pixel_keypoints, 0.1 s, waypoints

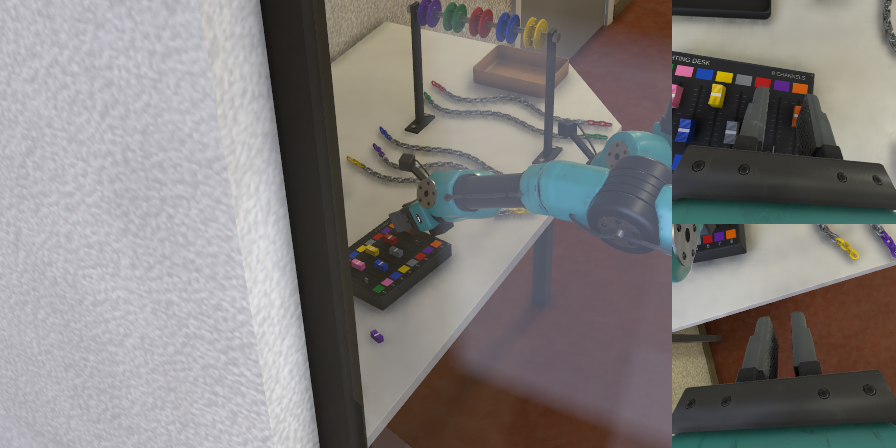R 390 -42 1882, -47 34 82, 65 -49 58, 17. L 129 -13 2017, -58 20 79, 67 -43 61, 30. Camera 1261, -8 -81 -58

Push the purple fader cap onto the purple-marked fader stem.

R768424500 L609477490574487490557503490
